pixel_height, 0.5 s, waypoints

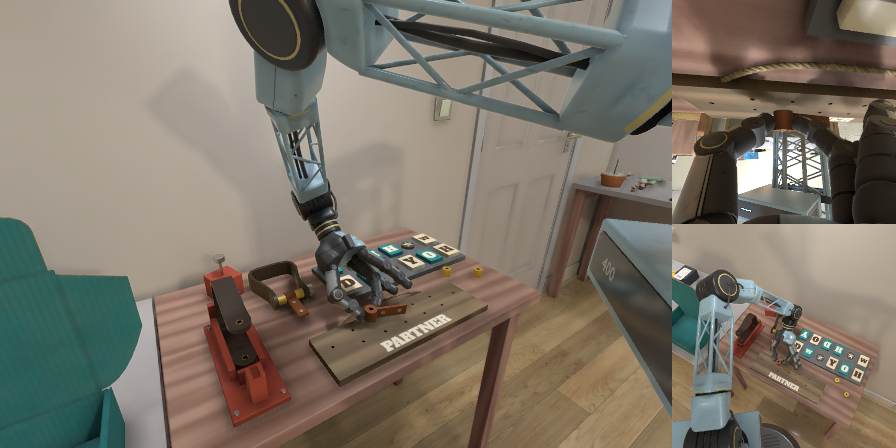R 58 440 597, 44 71 -55, 80 -4 59, 20, tips 0 -23 176, 30 109 169, 0 20 178, -30 107 170. Camera 497, -1 38 93, 100 2 0

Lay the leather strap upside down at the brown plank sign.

R365309042499500499485t500505498i500505496m500494498r500500500
